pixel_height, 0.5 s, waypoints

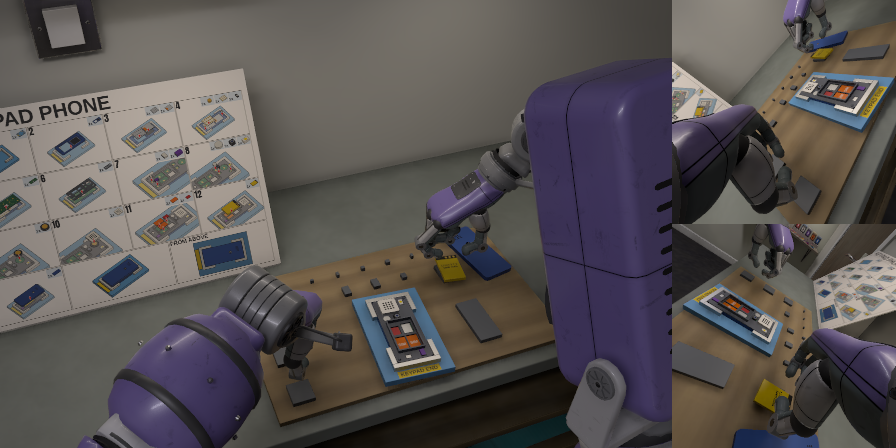R 174 719 806, 0 100 0, -98 0 -17, 16, tips 17 25 105, 18 68 107, 6 44 73, -10 40 66. L -39 717 607, 0 100 0, -16 0 -99, 6, tips 17 -32 107, 18 -62 108, 6 -44 74, -10 -40 66. Base. Camera 761, 0 63 78, 100 0 0

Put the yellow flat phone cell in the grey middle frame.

R449266023500500500503t500498501i499503501m500500501r500500500 L303359044500500500501t500500500i499500501m500500500 B500500500
